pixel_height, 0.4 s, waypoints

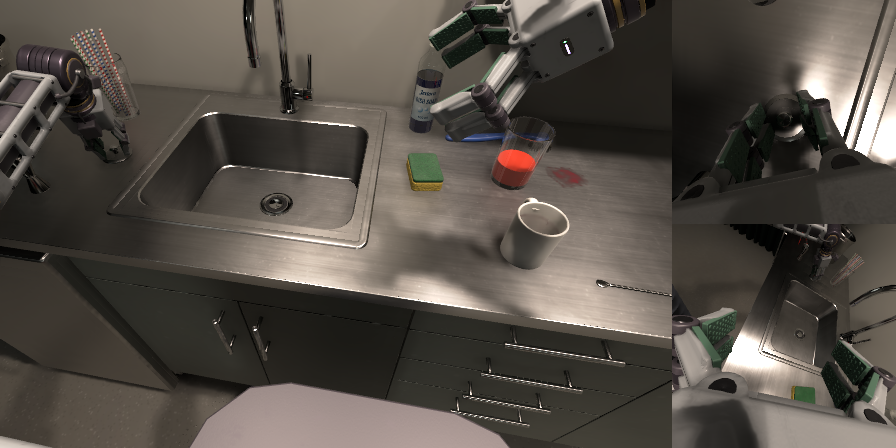R 118 190 386, -73 64 23, 12 -21 97, 112. L -522 488 699, -14 92 36, 94 1 35, 44. Camera 690, 0 74 68, 100 0 0

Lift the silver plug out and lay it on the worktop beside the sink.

R485103489496511499501 L105126254500502500541
